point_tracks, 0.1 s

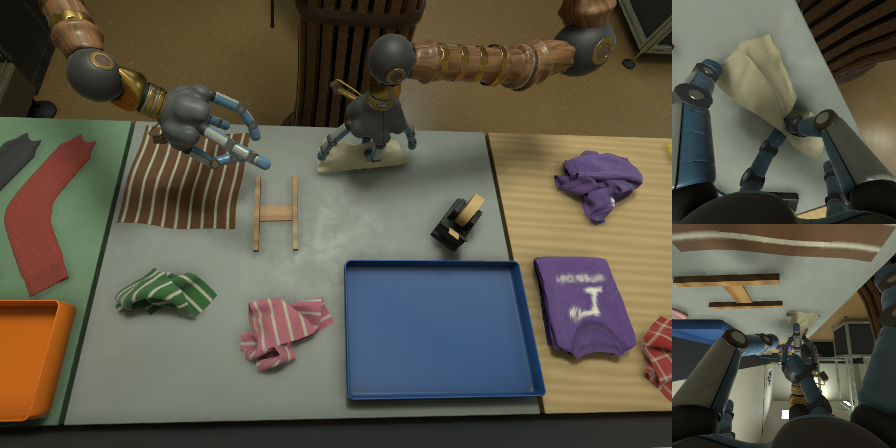R -190 -171 769, 72 26 64, 48 -85 -21, 27, tips 0 -24 179, 139 0 161, 0 22 179, -140 0 160. L 79 -185 892, -6 37 93, -18 -92 35, 0, tips 0 12 175, 115 0 177, 0 -7 173, -116 0 177. Base. Camera 800, 7 -37 -93
0: (191.8, 118.7, 0.693)
1: (241.8, 153.2, 0.774)
2: (251.3, 133.5, 0.764)
3: (0.000, -0.024, 0.179)
4: (0.139, 0.000, 0.161)
5: (0.000, 0.022, 0.179)
6: (-0.140, 0.000, 0.160)
10: (374.8, 117.9, 0.781)
11: (365.9, 145.5, 0.896)
12: (367.6, 152.3, 0.889)
13: (0.000, 0.012, 0.175)
14: (0.115, 0.000, 0.177)
15: (0.000, -0.007, 0.173)
16: (-0.116, 0.000, 0.177)
base: (0.000, 0.000, 0.000)

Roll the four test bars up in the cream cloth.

0: (191.8, 118.7, 0.693)
1: (241.8, 153.3, 0.774)
2: (251.4, 133.5, 0.764)
3: (0.000, -0.025, 0.179)
4: (0.140, 0.000, 0.160)
6: (-0.140, -0.001, 0.161)
10: (373.6, 117.2, 0.789)
11: (364.9, 144.6, 0.904)
12: (366.6, 151.3, 0.896)
13: (0.000, 0.001, 0.168)
14: (0.116, 0.000, 0.177)
15: (0.000, 0.009, 0.161)
